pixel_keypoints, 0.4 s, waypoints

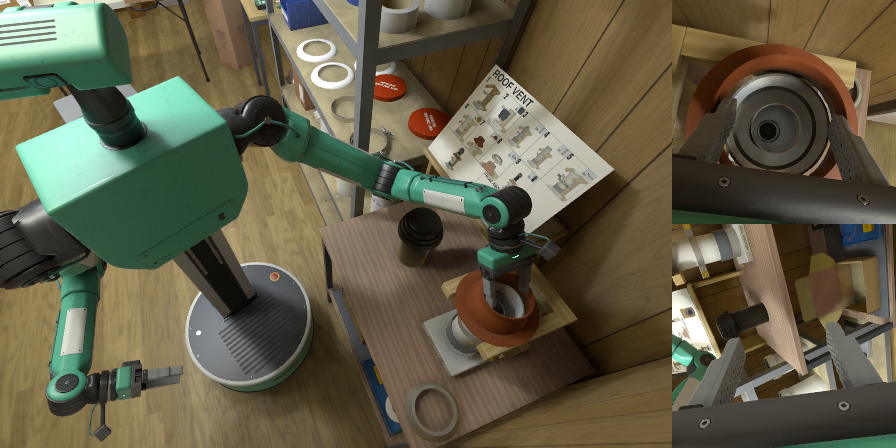R -389 368 831, 87 4 49, -42 57 71, 68. L 378 154 753, 21 90 38, -93 31 -20, 77. Base. Camera 1813, -1 -55 -83

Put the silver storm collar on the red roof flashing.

R282738500342716500339730500 L668531498653612500686591497 B500500500
